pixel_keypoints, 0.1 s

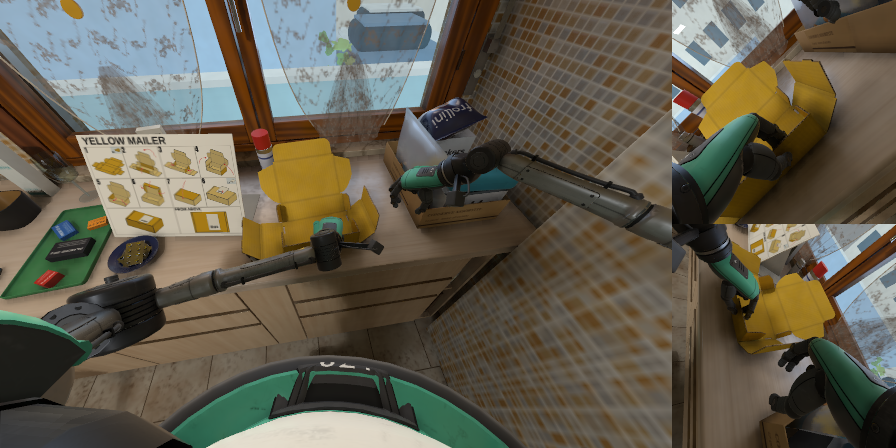R 191 -48 596, 6 55 83, -84 -42 34, 43, tips 15 18 124, 24 76 126, 6 76 125, -10 40 66, -22 39 59. L -2 54 651, 0 48 87, -1 87 -48, 5, tips 17 -45 122, 22 -77 129, 7 -54 125, -10 -43 56, -22 -41 51. Base. Head 3 50. Camera 579, 0 -64 -77

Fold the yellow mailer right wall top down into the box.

R573417513574469521553461508t500503500i500495500m500496500r500500501l500500500 L498496500498530503498522497t502474486i500499500m497527482r500500500l501501501 B500500500
